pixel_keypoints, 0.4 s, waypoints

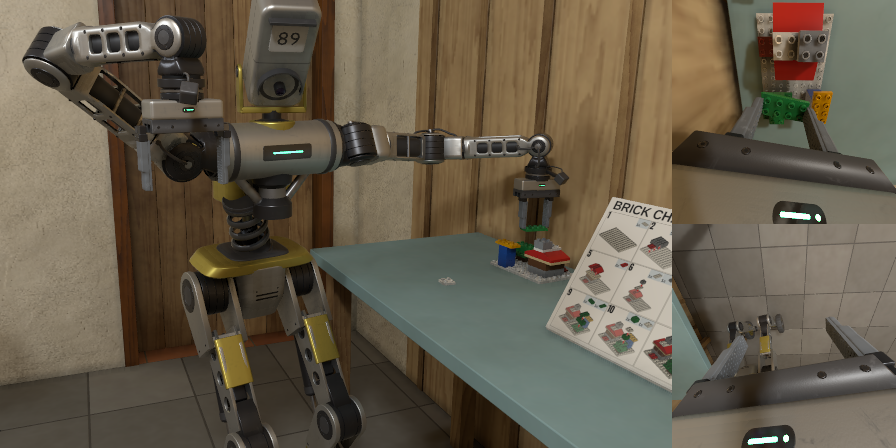R -231 -69 955, -1 97 23, -84 12 -53, 110. L 531 -2 1656, 0 97 22, -98 5 -21, 57. Base. Camera 497, 1 -97 -23

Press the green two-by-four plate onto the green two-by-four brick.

R347314500 L693443528680509525698505531 B500500500
